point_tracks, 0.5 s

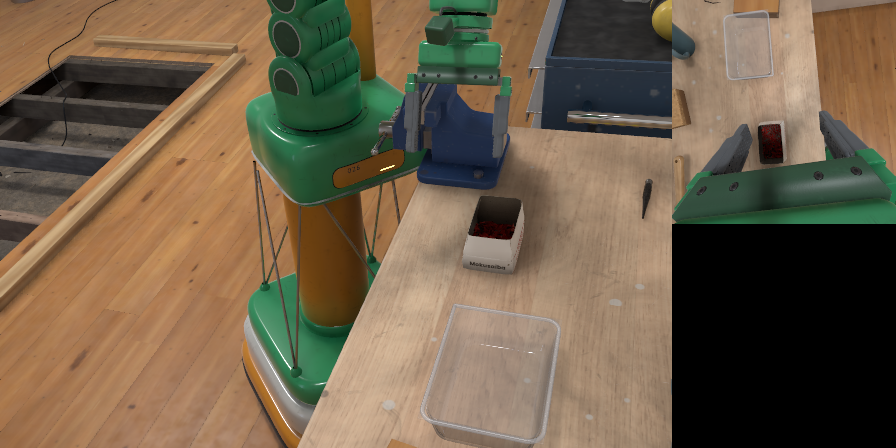R 146 -98 911, -3 98 21, -97 -8 25, 94. Camera 656, -10 -81 -58
0: (460.2, 43.3, 0.886)
1: (500.8, 146.2, 0.897)
2: (407.7, 140.8, 0.925)

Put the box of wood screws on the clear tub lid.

0: (507.2, 84.2, 0.975)
1: (540.5, 179.4, 0.966)
2: (454.1, 170.8, 1.004)
